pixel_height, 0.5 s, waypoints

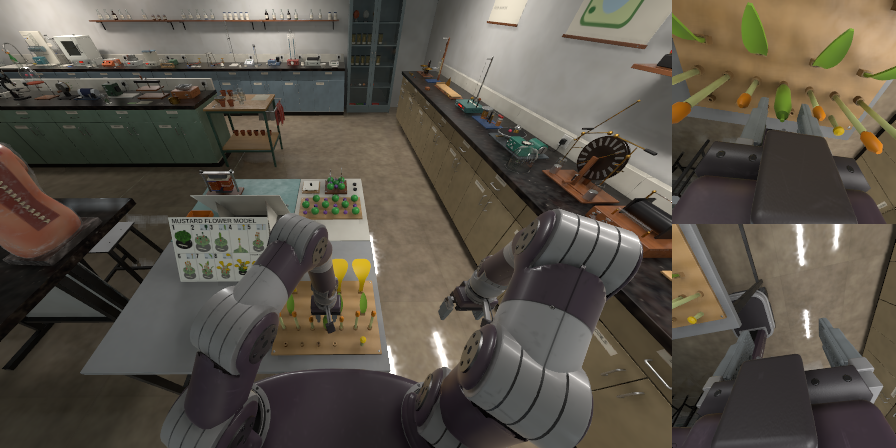R 373 669 292, 0 100 0, 100 0 0, 94. L -34 797 336, -1 100 0, 100 1 1, 43. Base. Camera 898, 0 70 71, 100 0 0

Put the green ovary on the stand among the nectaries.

R459313229 L326321060500500500500
